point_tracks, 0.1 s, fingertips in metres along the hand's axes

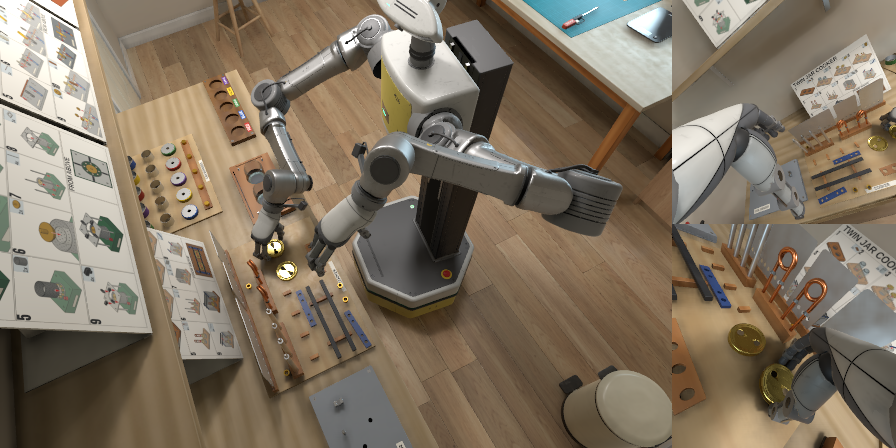R -198 73 1367, 8 51 85, -57 73 -38, 61, tips 12 13 134, 26 90 136, 7 90 135, -11 44 67. L 7 46 880, 8 52 85, 83 -50 23, 104, tips 9 10 133, 25 -112 135, 6 -113 135, -11 -113 131. Base. Camera 2061, -8 -51 -85
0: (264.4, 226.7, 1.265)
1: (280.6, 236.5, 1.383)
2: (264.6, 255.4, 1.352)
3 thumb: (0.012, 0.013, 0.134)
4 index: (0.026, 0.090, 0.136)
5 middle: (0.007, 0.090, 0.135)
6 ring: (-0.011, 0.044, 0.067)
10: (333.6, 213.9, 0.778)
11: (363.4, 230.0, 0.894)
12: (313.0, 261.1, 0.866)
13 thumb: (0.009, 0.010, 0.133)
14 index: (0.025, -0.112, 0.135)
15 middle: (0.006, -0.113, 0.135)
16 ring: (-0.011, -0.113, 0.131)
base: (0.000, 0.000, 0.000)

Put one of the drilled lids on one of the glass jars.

0: (264.4, 226.4, 1.262)
1: (279.2, 237.9, 1.377)
2: (266.1, 253.4, 1.352)
3 thumb: (0.013, 0.017, 0.134)
4 index: (0.026, 0.087, 0.136)
5 middle: (0.007, 0.088, 0.135)
10: (333.6, 214.0, 0.778)
11: (363.3, 230.1, 0.894)
12: (313.0, 261.2, 0.866)
